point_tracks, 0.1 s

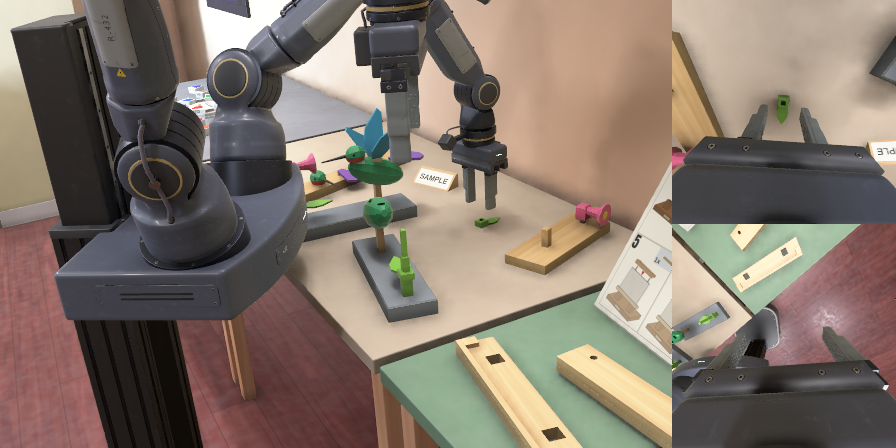R 75 -98 809, 10 92 39, -17 40 -90, 110. L 290 -49 1518, 11 91 39, -55 -27 79, 46. Base. Camera 633, -10 -92 -39
0: (397.2, 17.5, 0.762)
1: (409.9, 115.3, 0.867)
2: (399.1, 151.1, 0.750)
10: (477.5, 141.3, 1.471)
11: (468.0, 194.4, 1.544)
12: (491.2, 202.6, 1.492)
base: (0.000, 0.000, 0.000)

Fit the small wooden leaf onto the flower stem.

0: (397.2, 17.6, 0.762)
1: (410.0, 115.3, 0.867)
2: (399.2, 151.1, 0.751)
10: (478.2, 146.5, 1.475)
11: (468.7, 199.2, 1.548)
12: (491.8, 207.6, 1.496)
